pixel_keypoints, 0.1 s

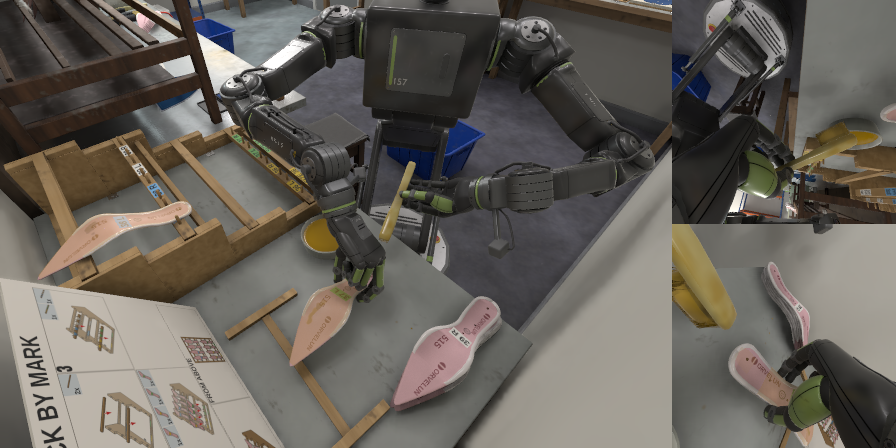R 30 111 599, -24 86 44, 82 43 -39, 40, tips 17 17 126, 21 72 126, 4 72 126, -10 40 66, -21 39 60. L 141 -54 676, -95 -19 23, -18 -23 -96, 4, tips 12 -38 123, 21 -55 126, 3 -59 124, -14 -59 120, -28 -65 110. Base. Camera 1387, -1 -67 -75

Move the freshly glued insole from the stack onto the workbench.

R539500522513580507535593524t500522496i500491498m500490497r500500499l500500500 L628475500568458504567461496t502489496i500508498m500500500r501503499l500500500
